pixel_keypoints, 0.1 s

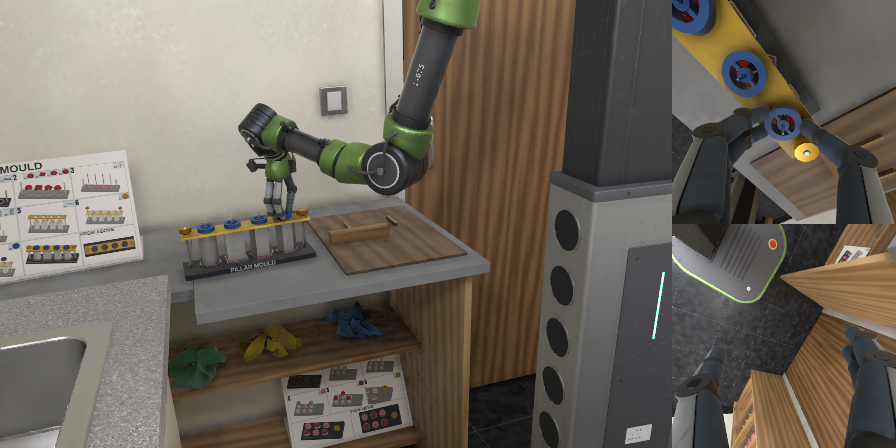R 586 54 1192, -15 83 54, -75 -45 48, 126, tips 0 -75 146, 12 74 147, -12 74 147. L -129 -32 1333, 6 94 33, 39 -33 86, 32, tips 0 25 145, 12 -23 147, -12 -24 147. Base. Camera 1384, -6 -94 -33

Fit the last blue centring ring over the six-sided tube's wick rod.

R785466500t500500500i500500500m500500500 L443409500451477496443483505t500499500i500501500m500501500 B500500500
